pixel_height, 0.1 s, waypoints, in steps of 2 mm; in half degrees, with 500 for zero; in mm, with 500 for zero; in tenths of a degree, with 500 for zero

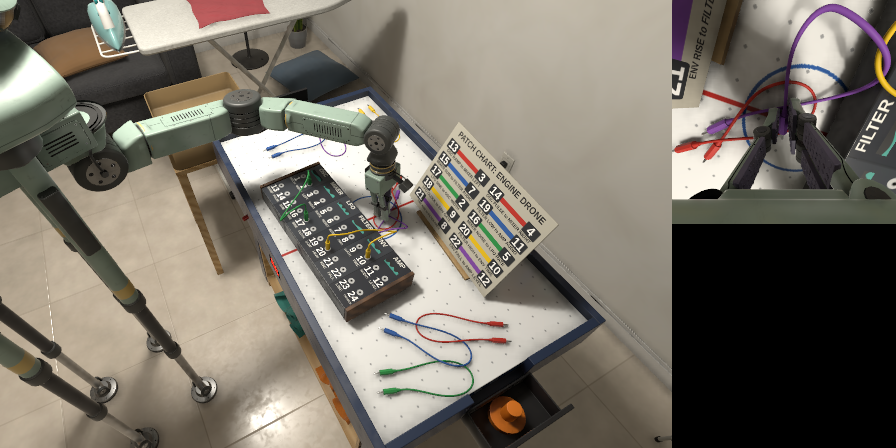R 135 876 749, 10 99 -10, -67 0 -74, 11. Base. Camera 1660, 0 78 63, 100 0 0

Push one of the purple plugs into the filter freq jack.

R383210392500500500496 B500500500
